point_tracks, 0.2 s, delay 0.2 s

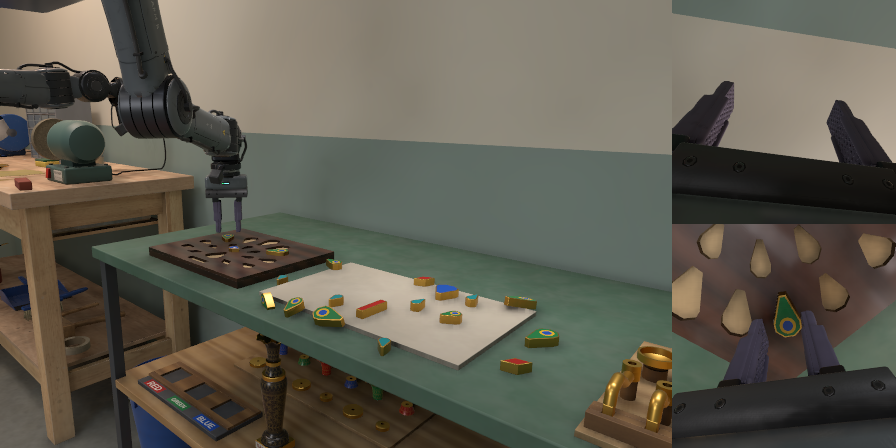R -257 5 1232, 0 98 22, -99 3 -14, 35. L -419 -310 1327, 69 2 73, -71 -20 68, 94. Base. Camera 323, 1 -98 -21
0: (225.4, 175.4, 1.206)
1: (239.4, 225.0, 1.236)
2: (215.8, 225.6, 1.228)
10: (126.8, 93.2, 1.239)
11: (161.8, 101.9, 1.365)
12: (183.7, 103.6, 1.288)
base: (0.000, 0.000, 0.000)

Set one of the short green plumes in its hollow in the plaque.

0: (249.2, 171.6, 1.158)
1: (262.9, 222.9, 1.192)
2: (238.8, 224.2, 1.177)
10: (126.9, 93.3, 1.239)
11: (161.8, 101.9, 1.365)
12: (183.8, 103.6, 1.288)
